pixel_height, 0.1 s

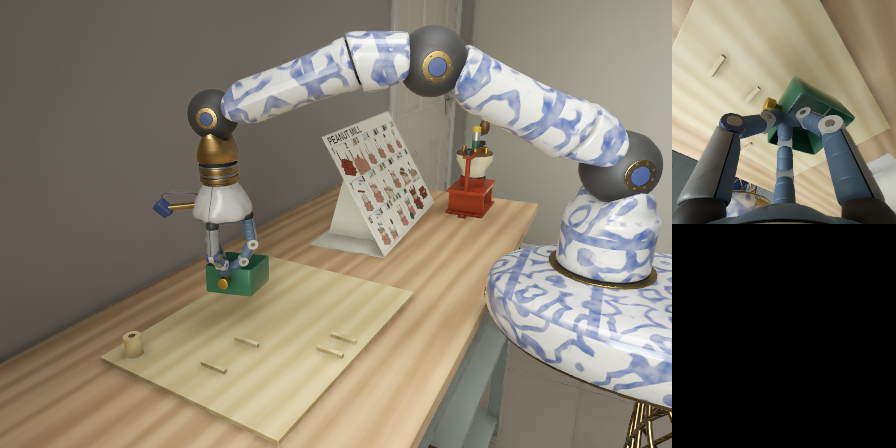R -185 356 744, -1 100 1, 24 -1 97, 0, tips 0 -8 144, 5 5 143, -5 5 143. Base. Camera 475, -1 35 94, 100 2 0

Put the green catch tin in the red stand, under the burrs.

R252252136501490500518t500519487i478485481m523485480 B500500500
